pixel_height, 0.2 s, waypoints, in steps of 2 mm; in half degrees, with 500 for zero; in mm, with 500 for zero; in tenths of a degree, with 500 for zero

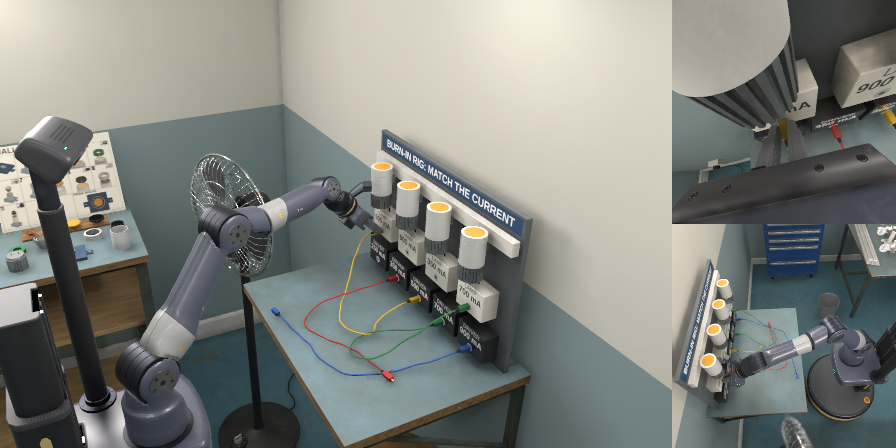R 109 858 1577, 65 70 30, 43 0 -90, 12. Base. Camera 1901, 0 47 88, 100 1 0

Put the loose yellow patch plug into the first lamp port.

R374227522500500500519 B500499500
